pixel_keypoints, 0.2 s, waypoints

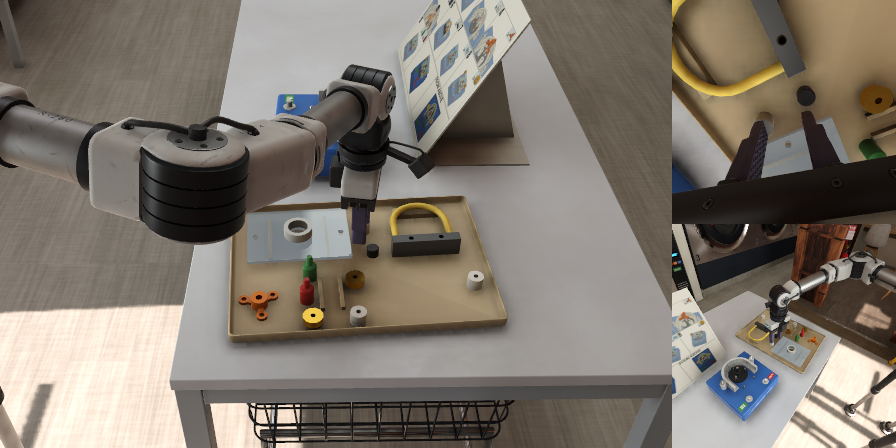R 37 2 1114, -1 76 65, -15 64 -75, 37. Base. Camera 750, 0 -77 -64

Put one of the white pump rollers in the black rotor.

R523402505523482505517522502 B500500500
